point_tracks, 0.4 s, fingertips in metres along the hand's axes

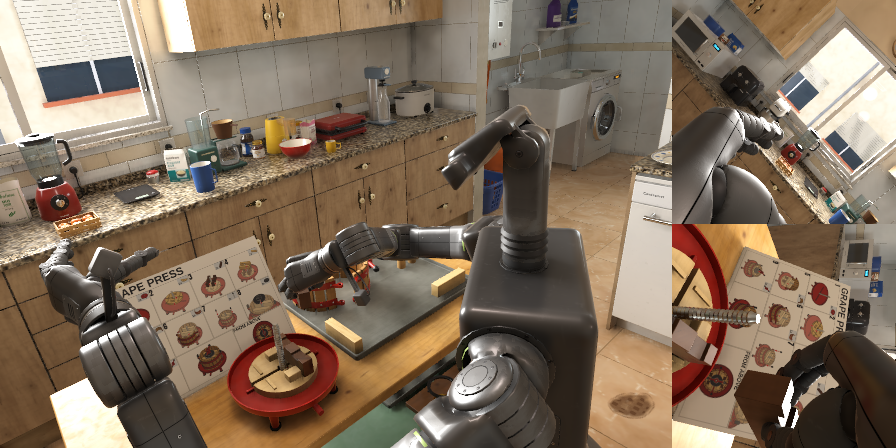R -80 151 1069, -15 38 91, -95 22 -24, 20, tips 15 29 124, 24 64 125, 6 64 126, -10 42 56, -22 42 51. L -317 39 647, 0 -43 90, 100 6 2, 96, tips 15 12 123, 21 -106 124, 4 -106 125, -13 -107 122, -28 -104 102. Base. Camera 1622, -10 -91 -41
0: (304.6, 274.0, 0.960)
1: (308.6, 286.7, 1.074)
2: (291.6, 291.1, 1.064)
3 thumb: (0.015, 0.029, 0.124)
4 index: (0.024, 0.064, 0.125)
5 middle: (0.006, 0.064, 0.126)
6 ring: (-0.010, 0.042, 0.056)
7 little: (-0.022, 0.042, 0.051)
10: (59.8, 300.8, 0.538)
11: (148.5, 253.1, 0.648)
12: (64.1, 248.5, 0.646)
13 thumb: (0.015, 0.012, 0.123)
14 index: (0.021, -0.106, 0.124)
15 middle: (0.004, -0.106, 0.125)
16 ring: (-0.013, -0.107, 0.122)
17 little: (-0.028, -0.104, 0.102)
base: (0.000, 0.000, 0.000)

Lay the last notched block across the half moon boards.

0: (283.4, 291.5, 0.891)
1: (276.7, 306.7, 0.999)
2: (266.0, 311.1, 0.987)
3 thumb: (0.018, 0.054, 0.116)
4 index: (0.022, 0.051, 0.121)
5 middle: (0.006, 0.051, 0.121)
6 ring: (-0.011, 0.042, 0.056)
7 little: (-0.021, 0.042, 0.051)
10: (59.3, 301.2, 0.538)
11: (148.2, 253.5, 0.647)
12: (63.7, 248.8, 0.645)
